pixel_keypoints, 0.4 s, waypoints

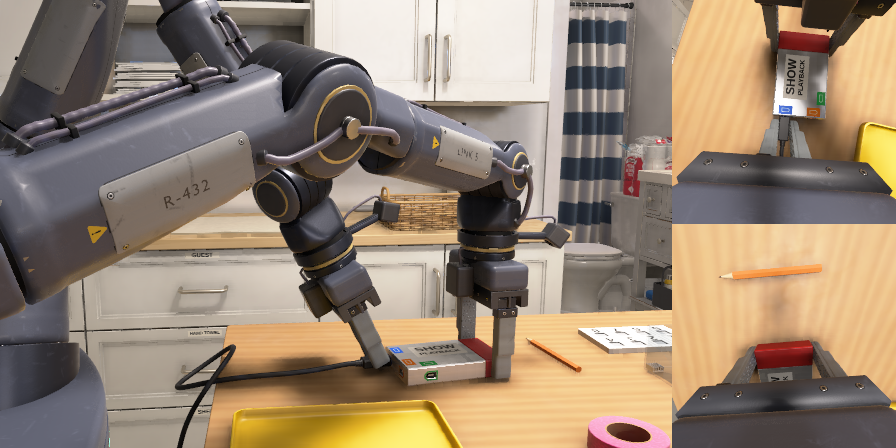R 178 158 750, 0 99 15, 26 14 -95, 76. L 46 152 733, 42 87 25, 26 15 -95, 15. Camera 285, 0 -99 -15

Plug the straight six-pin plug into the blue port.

R648548500623668515671720483 L495560501545702489531679512
